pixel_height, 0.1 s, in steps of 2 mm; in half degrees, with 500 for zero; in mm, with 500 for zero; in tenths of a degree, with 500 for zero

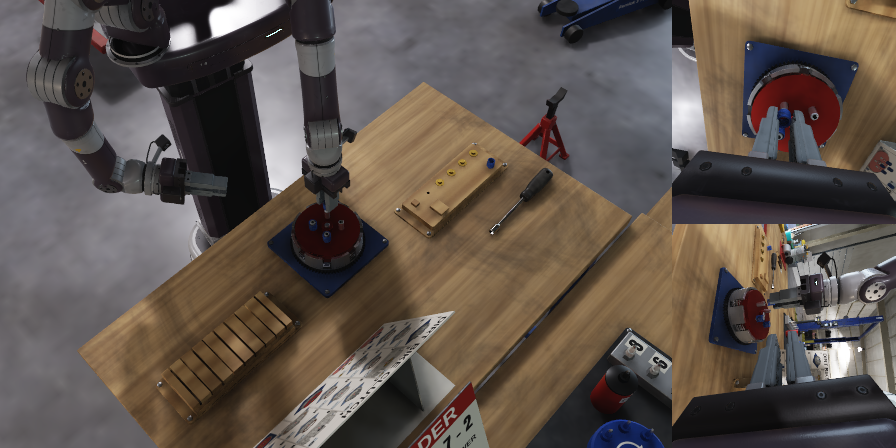R -264 1134 883, 98 19 -1, 19 -98 -2, 12. L -46 1198 889, 0 100 1, 70 1 -71, 18. Base. Camera 2173, -2 82 57, 100 2 0

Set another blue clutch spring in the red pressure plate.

R220185519500500500500 L326201487499500501482 B500500500
